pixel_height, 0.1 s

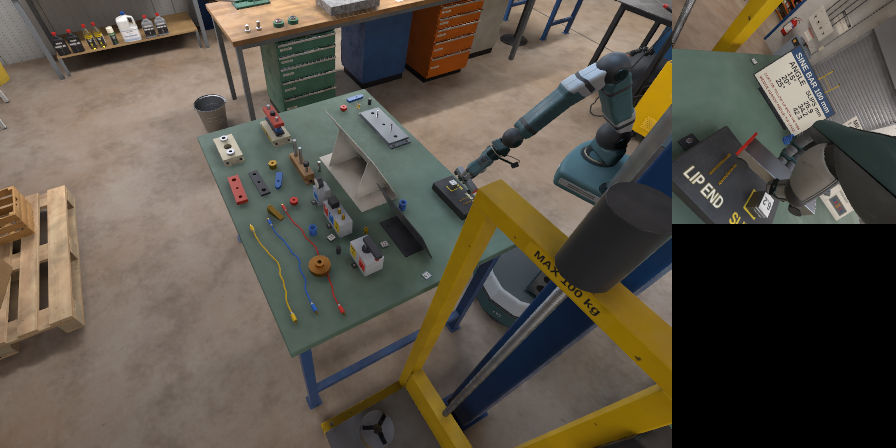R 547 1078 1126, -13 96 25, -89 0 -46, 19, tips 15 29 125, 20 63 125, 4 63 125. Base. Camera 1226, 0 77 63, 100 0 0

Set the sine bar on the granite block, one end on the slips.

R466178149501500500485t502529489i501481492m501490495 B500500500
